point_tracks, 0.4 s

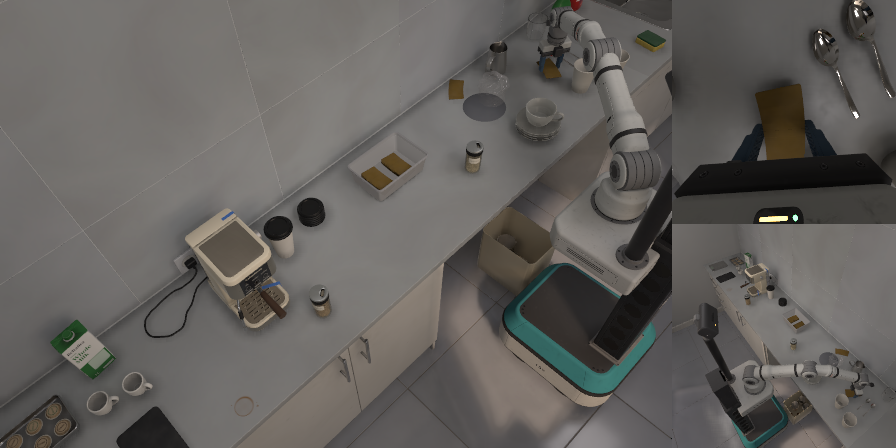R 859 -633 2242, 11 59 80, 98 -20 2, 58. Base. Camera 1534, -11 -59 -80
0: (554.8, 40.0, 2.146)
1: (539.1, 67.4, 2.241)
2: (558.0, 63.6, 2.243)
base: (0.000, 0.000, 0.000)

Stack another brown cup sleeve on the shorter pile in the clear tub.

0: (546.1, 30.0, 2.066)
1: (533.1, 60.4, 2.154)
2: (547.1, 53.8, 2.169)
